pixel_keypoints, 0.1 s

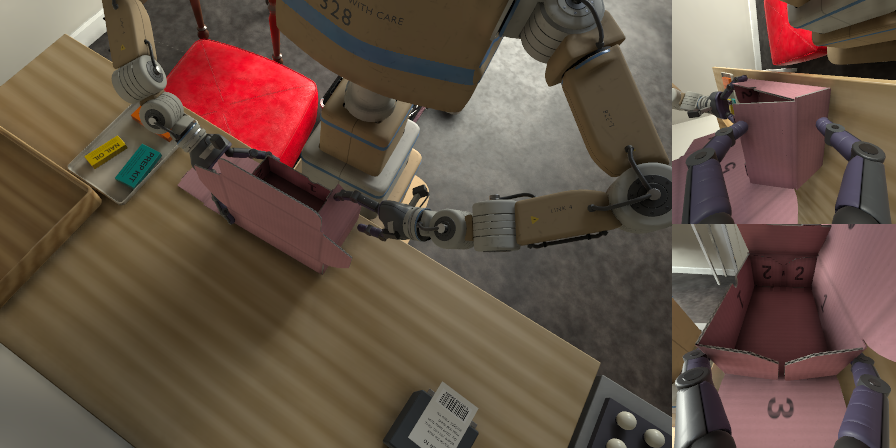R -177 -72 1000, 71 63 33, -52 78 -35, 126, tips 0 -86 139, 0 81 142. L 34 -20 940, -70 -13 70, 50 61 61, 80, tips 0 46 146, 0 -51 147. Base. Camera 945, 6 -39 -92

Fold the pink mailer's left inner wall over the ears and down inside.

R373392501436411500397488500t500497497i500502498 L553487505522503506496460518t500499500i500505500 B500500500
